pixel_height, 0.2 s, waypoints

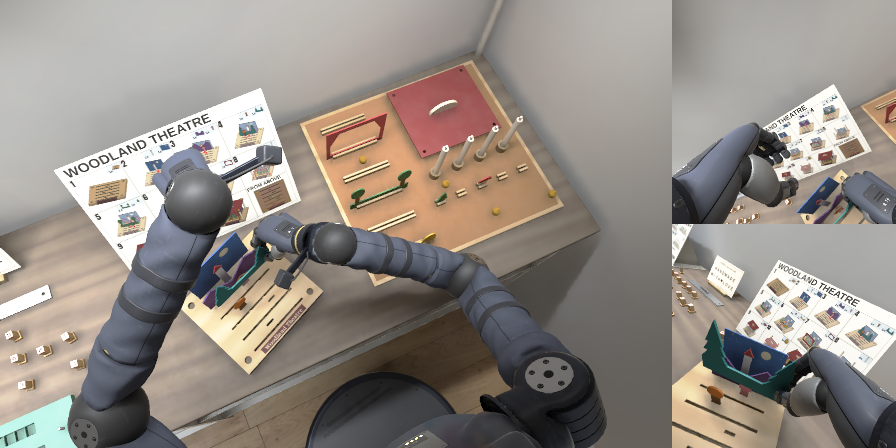R -145 951 272, -29 94 -15, -73 -11 67, 0, tips 15 41 124, 24 54 125, 6 54 126, -10 42 56, -22 41 51. L -201 698 300, 0 100 0, 56 0 -83, 30, tips 15 -24 124, 21 -69 126, 4 -69 125, -12 -70 122, -27 -72 109. Base. Camera 1083, 0 94 33, 100 0 0

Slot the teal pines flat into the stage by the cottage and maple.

R257259132500498500500t502520492i498491496m499490495r500500500l500500500 L208192385500500500499t500500500i500500500m500500500r500500500l500500500 B500500500
